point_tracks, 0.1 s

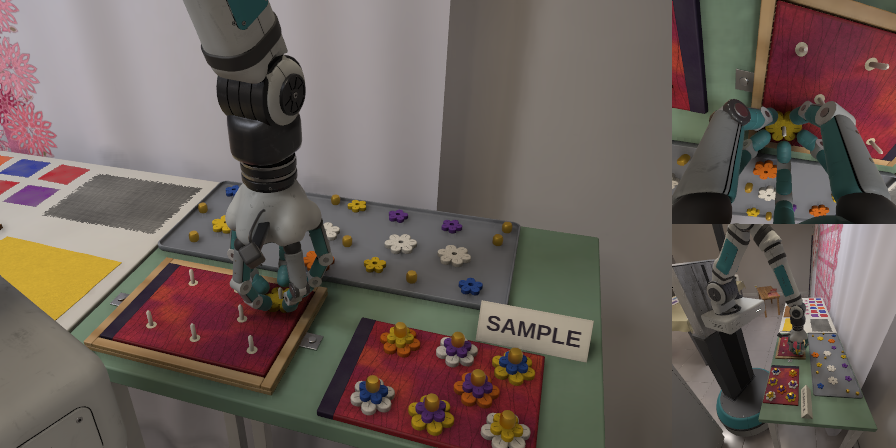R -67 79 740, 2 85 53, -49 -45 74, 33, tips 0 -25 146, 23 -8 146, 14 20 146, -14 19 146, -24 -8 146. Base. Camera 491, -3 -85 -53
0: (271.2, 202.2, 0.676)
1: (288.6, 300.2, 0.720)
2: (270.2, 276.9, 0.760)
3: (0.000, -0.025, 0.146)
4: (0.023, -0.008, 0.146)
5: (0.014, 0.020, 0.146)
6: (-0.014, 0.019, 0.146)
7: (-0.024, -0.008, 0.146)
base: (0.000, 0.000, 0.000)

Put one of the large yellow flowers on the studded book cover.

0: (271.2, 202.2, 0.676)
1: (290.1, 302.0, 0.717)
2: (269.0, 275.2, 0.763)
3: (0.000, -0.028, 0.146)
4: (0.027, -0.009, 0.147)
5: (0.017, 0.023, 0.146)
6: (-0.017, 0.023, 0.146)
7: (-0.026, -0.008, 0.146)
